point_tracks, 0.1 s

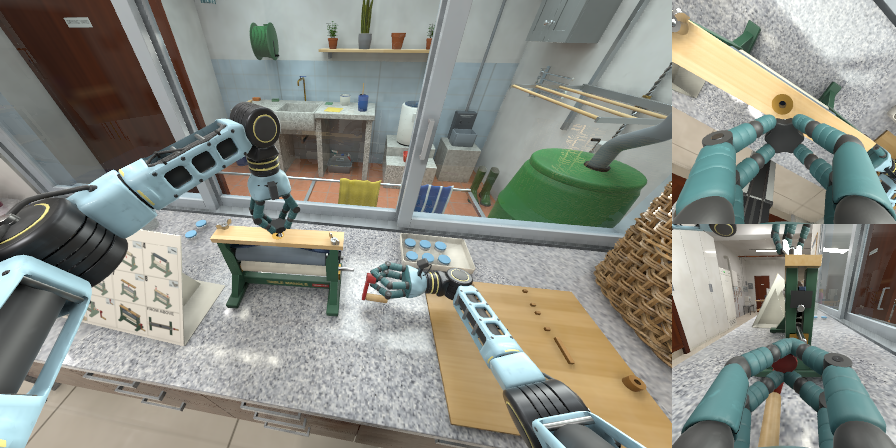R 110 155 628, -100 -5 6, 8 -66 75, 0, tips 20 3 127, 19 8 132, -19 5 129, -19 -6 129. L -141 -5 536, 1 77 64, 89 -30 35, 16, tips 19 16 130, 19 -16 130, -19 -17 131, -19 18 131. Base. Camera 632, 0 -76 -65
0: (418.0, 281.0, 0.621)
1: (374.5, 281.1, 0.621)
2: (374.2, 275.1, 0.636)
3: (0.020, 0.003, 0.127)
4: (0.019, 0.008, 0.132)
5: (-0.019, 0.005, 0.129)
6: (-0.019, -0.006, 0.129)
10: (266.1, 175.5, 0.460)
11: (283.5, 218.7, 0.543)
12: (268.9, 223.1, 0.530)
13: (0.019, 0.016, 0.130)
14: (0.019, -0.016, 0.130)
15: (-0.019, -0.017, 0.131)
16: (-0.019, 0.018, 0.131)
base: (0.000, 0.000, 0.000)

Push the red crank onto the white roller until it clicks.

0: (417.9, 280.9, 0.621)
1: (374.5, 281.0, 0.621)
2: (374.1, 275.0, 0.636)
3: (0.019, 0.012, 0.122)
4: (0.019, -0.018, 0.116)
5: (-0.019, -0.014, 0.117)
6: (-0.019, 0.015, 0.117)
10: (263.7, 175.7, 0.477)
11: (277.8, 218.4, 0.557)
12: (269.6, 220.8, 0.550)
13: (0.017, -0.013, 0.115)
14: (0.024, 0.027, 0.095)
15: (-0.015, 0.030, 0.093)
16: (-0.015, -0.029, 0.092)
